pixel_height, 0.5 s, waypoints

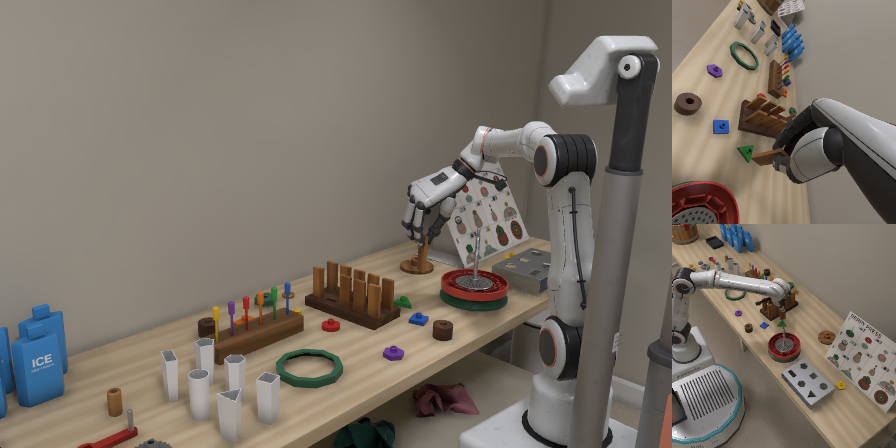R 239 549 1699, -14 96 23, -93 -4 -37, 3, tips 22 52 176, 34 77 177, 9 77 178, -14 60 80, -31 59 72. Base. Camera 734, 1 29 96, 100 -2 0

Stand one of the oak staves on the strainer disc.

R454245159499520500497t502522492i498490496m499489495r500500500l501499501 B500500500
